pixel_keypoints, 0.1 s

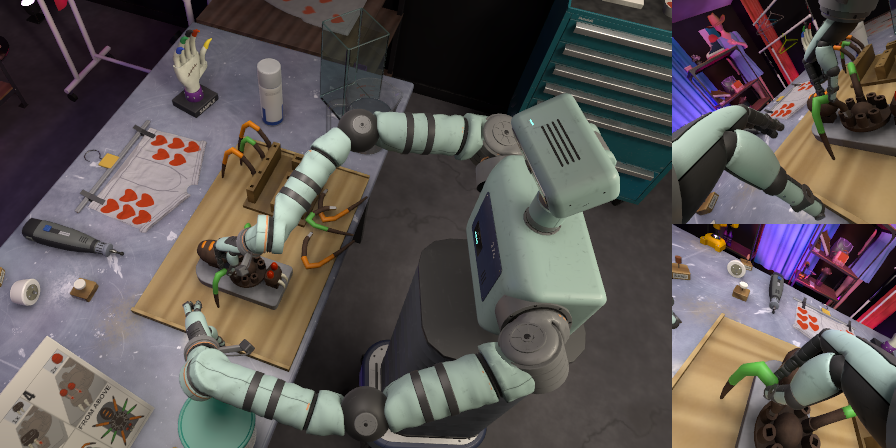R -254 102 1187, -21 71 67, -79 -52 31, 3, tips 13 27 105, 13 48 106, 6 38 54. L -271 212 1100, 2 18 98, 59 79 -16, 81, tips 13 10 103, 18 -89 104, 3 -90 105. Base. Camera 2173, 5 -55 -83

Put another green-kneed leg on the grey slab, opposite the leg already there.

R394511499393569500387563498t501508498i501492497m500500500 L356648500 B500500500
